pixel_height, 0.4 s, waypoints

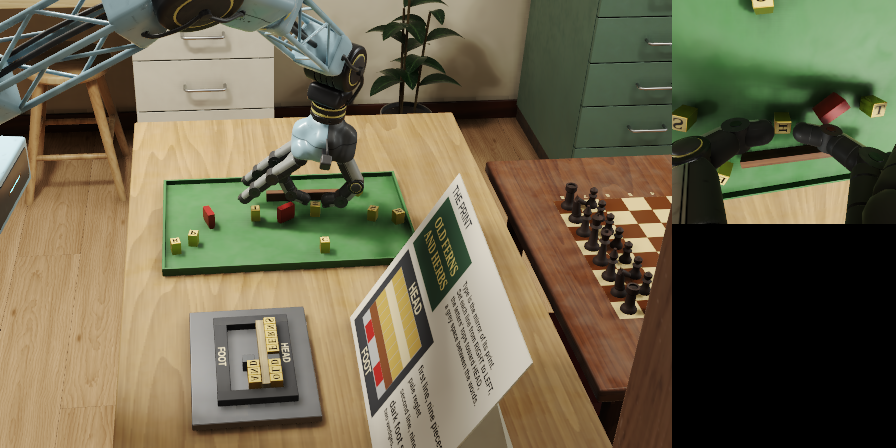R -7 997 1595, -10 99 0, -99 -10 2, 18, tips 0 -22 158, 30 125 157, 0 19 161, -30 125 157. Camera 1030, 2 55 84, 100 -3 0

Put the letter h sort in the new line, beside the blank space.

R314203029500500500499t500501500i500500500m500500500r500500500
